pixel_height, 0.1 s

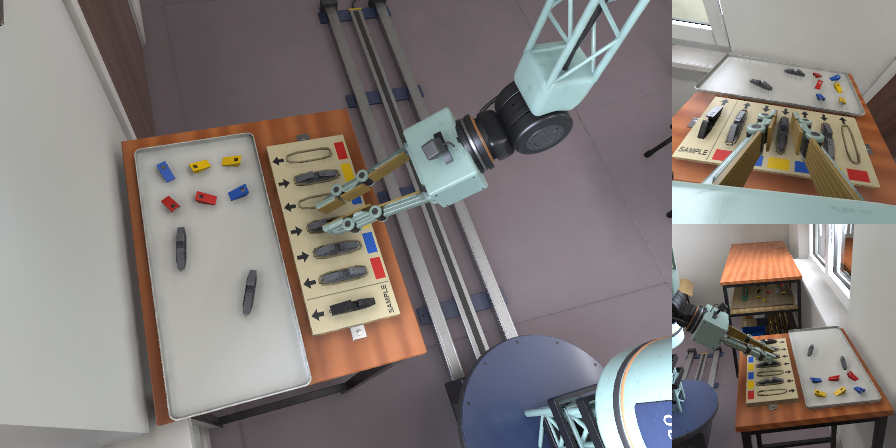R 95 743 348, -77 59 -24, -29 1 96, 28. Base. Camera 805, 12 91 40, 99 -13 0

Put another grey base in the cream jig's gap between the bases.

R325219072502482497500 B500500500
